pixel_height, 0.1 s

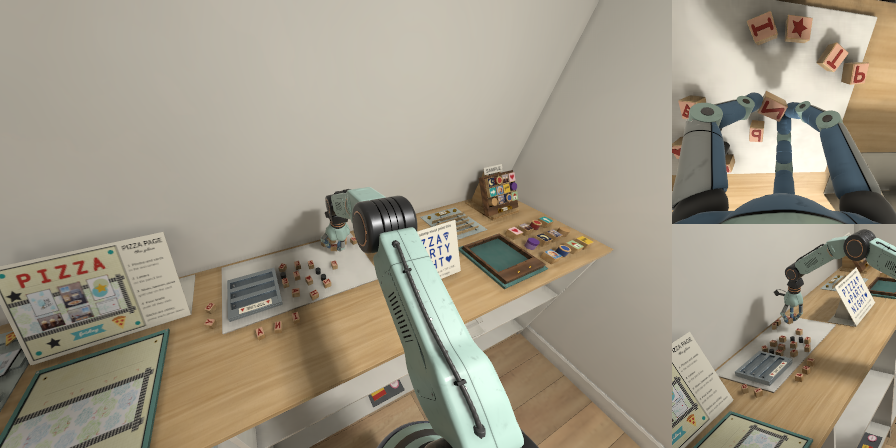R 7 667 696, 0 98 20, 100 1 -4, 20, tips 0 -35 146, 8 5 147, -8 5 147. Base. Camera 736, 0 62 79, 100 0 0

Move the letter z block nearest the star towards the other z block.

R339254070499530499485t500509498i498495498m502495498
